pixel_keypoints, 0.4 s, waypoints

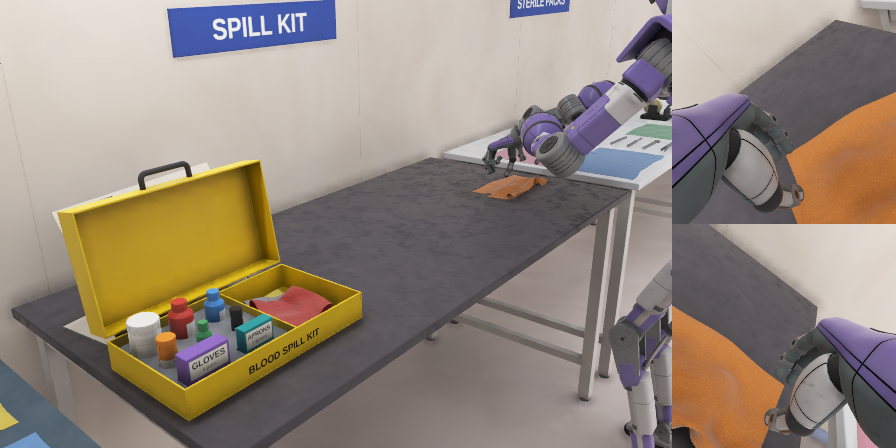R 668 -224 2184, -4 91 41, -73 -30 61, 35, tips 15 22 124, 24 72 125, 6 72 125, -10 40 66. L 528 -171 2054, -3 91 41, 74 30 -61, 36, tips 15 -21 124, 24 -72 125, 6 -72 125, -10 -40 66. Base. Camera 649, -4 -94 -35

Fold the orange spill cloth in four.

R692348506696400504681397504t500500500m500500500r500500500 L660363506666420502648415505t500500500i500500500m500500500r500501501 B500500500
